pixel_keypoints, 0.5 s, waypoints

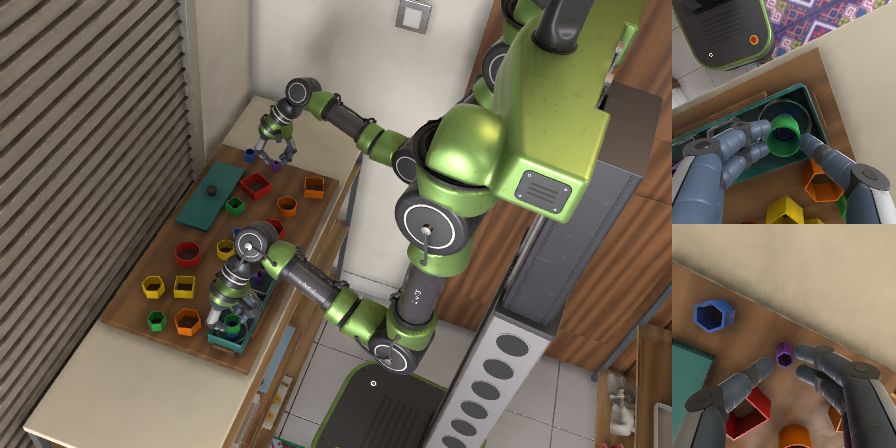R -166 -180 1809, -7 65 76, 97 -13 20, 21, tips 0 -19 146, 12 19 147, -12 19 147. L -229 211 1441, -8 64 76, -74 47 -48, 27, tips 0 23 145, 12 -21 146, -12 -21 146. Base. Camera 2162, 11 -65 -75

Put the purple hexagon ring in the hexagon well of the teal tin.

R439358505436408506443406504t500507500i500495500m500493500 L393604512390655514402643509t500500500i500500500m500500500 B500500500
